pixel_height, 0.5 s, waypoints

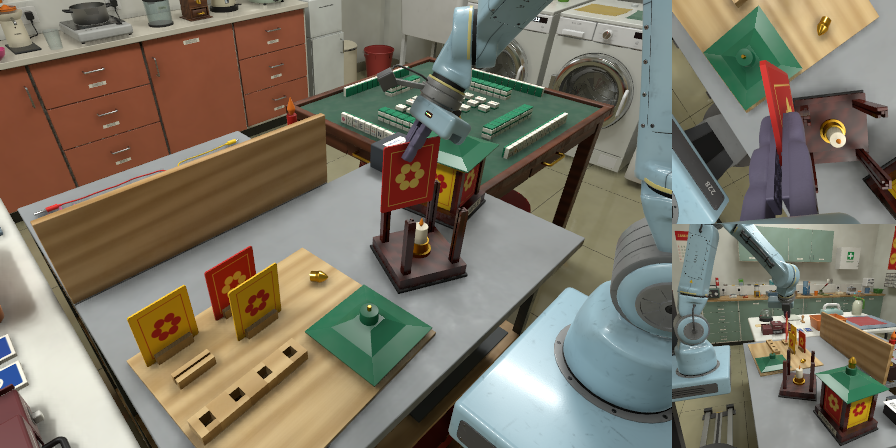R 110 348 659, -47 87 -18, -37 -1 93, 2. Base. Camera 665, -1 60 80, 100 2 0

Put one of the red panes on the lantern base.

R440155290500507500498 B500500500
